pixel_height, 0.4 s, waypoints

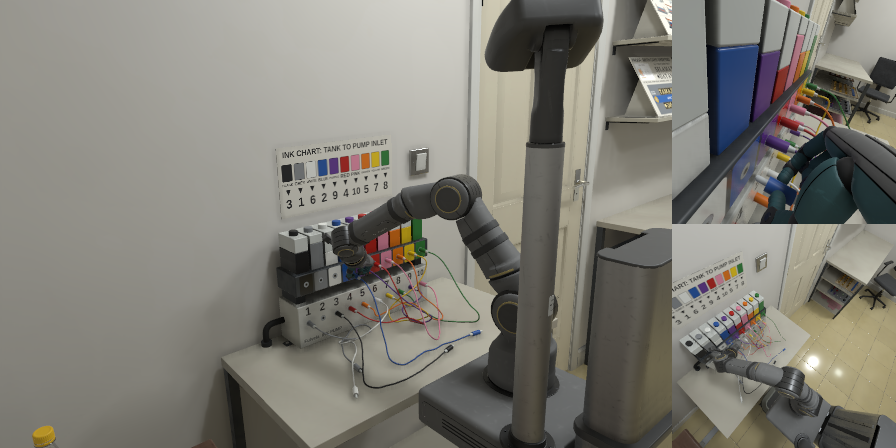R 32 519 1314, -28 86 43, 83 0 55, 3, tips 14 26 91, 16 45 92, 5 38 52. Base. Camera 696, -1 26 96, 100 5 0

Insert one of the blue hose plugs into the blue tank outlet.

R353275177497501499497t500509495i503488491m500500500 B500500500
